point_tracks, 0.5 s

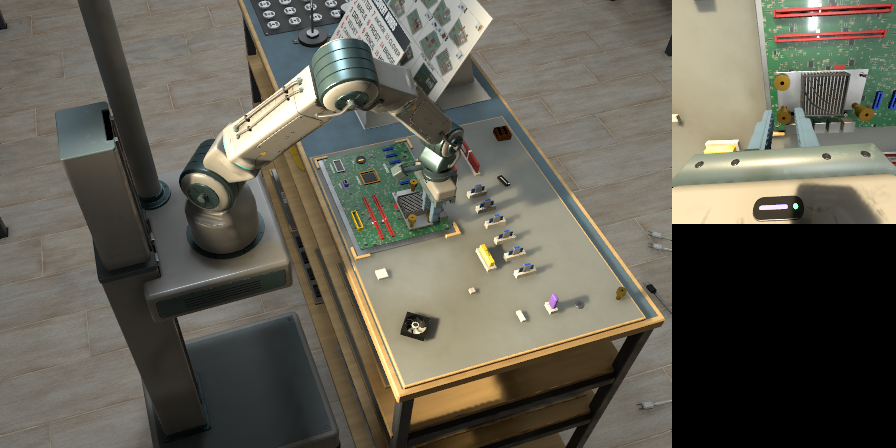R 213 -29 1598, 0 66 75, -34 -70 62, 27. Base. Camera 1257, -1 -66 -75
0: (435.3, 171.6, 1.509)
1: (434.2, 217.2, 1.584)
2: (425.4, 202.8, 1.613)
base: (0.000, 0.000, 0.000)

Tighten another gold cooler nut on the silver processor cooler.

0: (435.6, 171.5, 1.509)
1: (432.2, 212.9, 1.592)
2: (428.0, 206.8, 1.605)
